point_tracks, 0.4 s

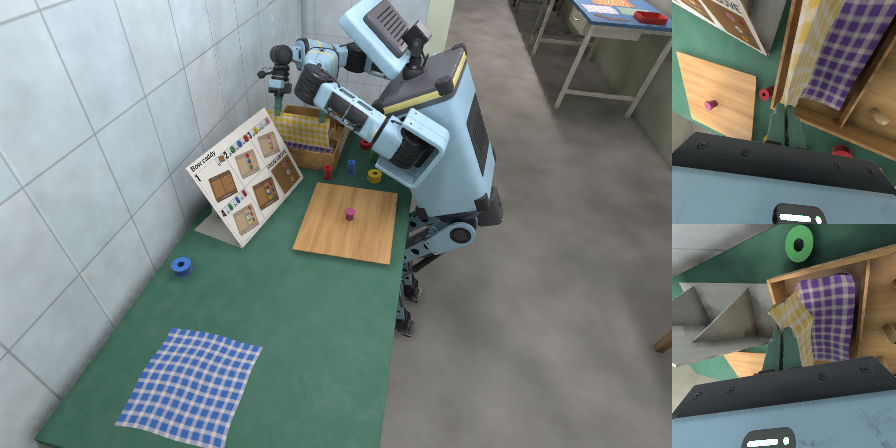R -226 -433 1507, -11 93 35, 20 -33 92, 2. L -52 -399 1481, -11 93 36, 19 -34 92, 2. Base. Camera 912, 3 -73 -68
0: (278.7, 79.2, 1.465)
1: (276.0, 112.1, 1.497)
2: (277.9, 111.7, 1.517)
10: (324.7, 85.7, 1.438)
11: (322.1, 118.4, 1.492)
12: (320.8, 119.0, 1.471)
base: (0.000, 0.000, 0.000)

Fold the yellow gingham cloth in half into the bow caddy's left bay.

0: (277.4, 89.3, 1.471)
1: (274.7, 121.8, 1.504)
2: (276.5, 121.3, 1.522)
10: (323.2, 95.6, 1.444)
11: (320.5, 127.9, 1.496)
12: (319.4, 128.5, 1.478)
